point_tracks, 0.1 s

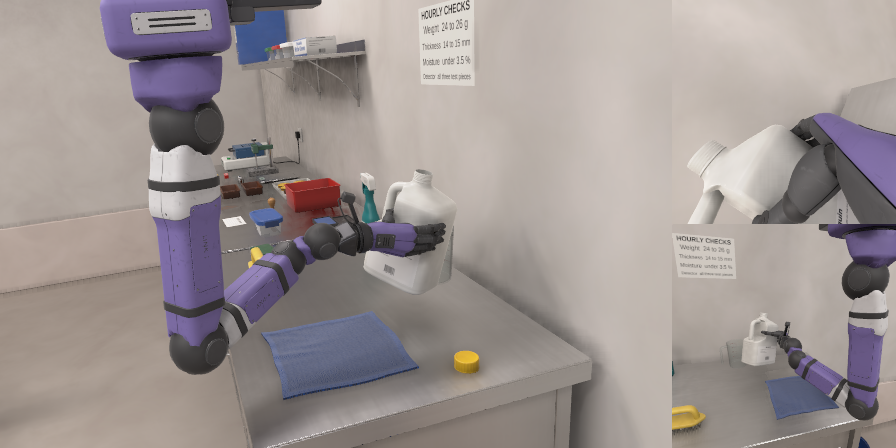R 179 -11 1188, 54 -33 77, 84 30 -45, 93, tips 14 -10 122, 19 109 116, 3 110 120, -14 111 116, -30 103 98. Base. Camera 579, -8 -95 -29
0: (390.5, 237.2, 1.096)
1: (392.8, 210.5, 1.214)
2: (438.8, 225.8, 1.163)
3: (0.014, -0.010, 0.122)
4: (0.019, 0.109, 0.116)
5: (0.003, 0.110, 0.120)
6: (-0.014, 0.111, 0.116)
7: (-0.030, 0.103, 0.098)
base: (0.000, 0.000, 0.000)

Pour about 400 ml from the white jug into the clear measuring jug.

0: (374.0, 233.6, 1.122)
1: (375.3, 204.5, 1.236)
2: (418.5, 222.1, 1.198)
3: (0.021, 0.036, 0.120)
4: (0.020, 0.089, 0.121)
5: (0.005, 0.100, 0.122)
6: (-0.014, 0.106, 0.117)
7: (-0.029, 0.091, 0.104)
